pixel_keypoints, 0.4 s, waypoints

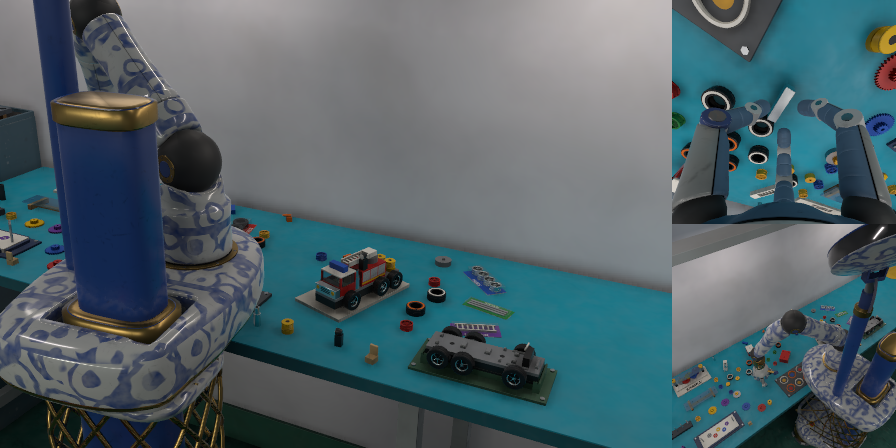R -492 28 1745, -2 92 38, -95 -14 29, 37, tips 0 -27 147, 23 13 146, -23 13 147. Base. Camera 757, 2 -92 -39

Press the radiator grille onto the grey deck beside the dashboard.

R284461506298535507280530506t500501501i499500500m501500500 B500500500
